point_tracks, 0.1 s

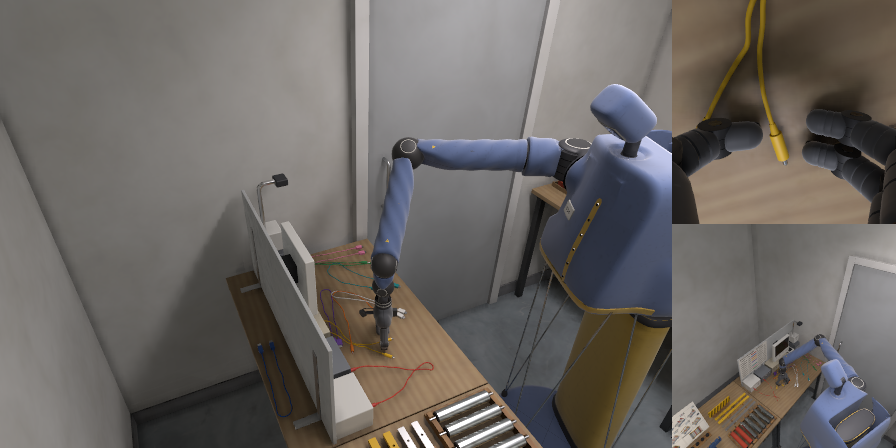R 177 431 1820, 6 83 56, 3 -56 83, 34, tips 0 -29 158, 15 27 160, -15 27 160. Base. Camera 1389, -3 -83 -56
0: (382.2, 314.9, 1.752)
1: (382.7, 343.5, 1.797)
2: (381.9, 332.5, 1.842)
3: (0.000, -0.029, 0.158)
4: (0.015, 0.027, 0.160)
5: (-0.015, 0.027, 0.160)
base: (0.000, 0.000, 0.000)

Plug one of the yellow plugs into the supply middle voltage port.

0: (382.2, 314.9, 1.752)
1: (382.7, 343.4, 1.797)
2: (381.9, 332.5, 1.842)
5: (-0.015, 0.028, 0.160)
